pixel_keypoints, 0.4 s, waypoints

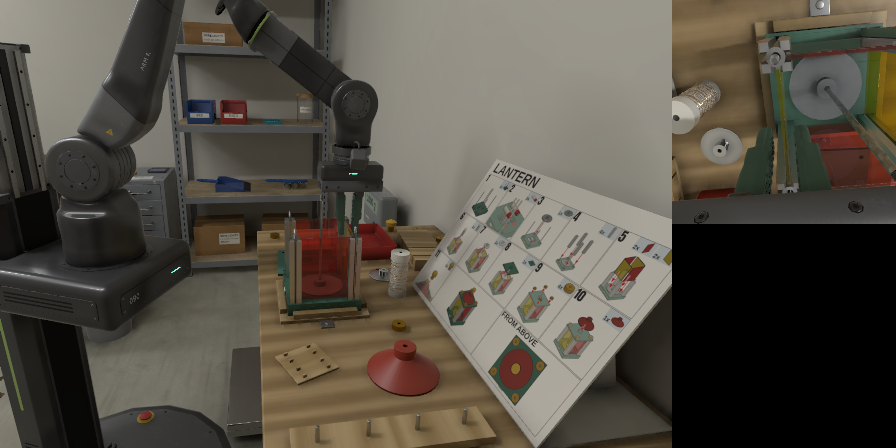R 22 5 802, -4 95 32, -98 2 -18, 16. Base. Camera 406, 3 -95 -32

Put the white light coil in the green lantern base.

R525370473539468486502468478 B500500500
